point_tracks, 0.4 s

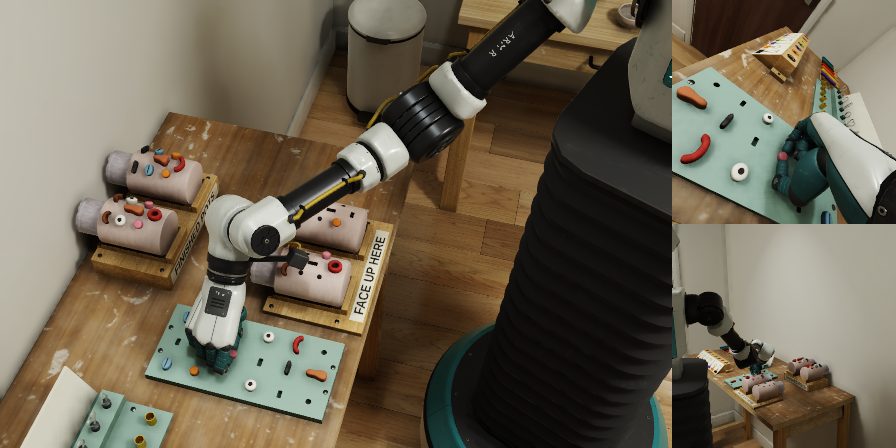R -165 206 1235, -3 67 74, -26 71 -66, 3, tips 17 33 106, 18 58 109, 7 44 74, -10 41 66, -22 39 59. Base. Camera 1107, 1 -62 -78
0: (222.7, 310.1, 1.147)
1: (231.0, 350.1, 1.243)
2: (225.8, 362.3, 1.228)
3: (0.017, 0.033, 0.106)
4: (0.018, 0.058, 0.109)
5: (0.007, 0.044, 0.074)
6: (-0.010, 0.041, 0.066)
7: (-0.022, 0.039, 0.059)
base: (0.000, 0.000, 0.000)

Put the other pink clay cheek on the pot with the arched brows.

0: (222.7, 309.9, 1.146)
1: (230.8, 350.7, 1.241)
2: (226.3, 361.3, 1.228)
3: (0.018, 0.037, 0.105)
4: (0.019, 0.054, 0.107)
5: (0.007, 0.044, 0.069)
6: (-0.010, 0.041, 0.061)
7: (-0.020, 0.039, 0.056)
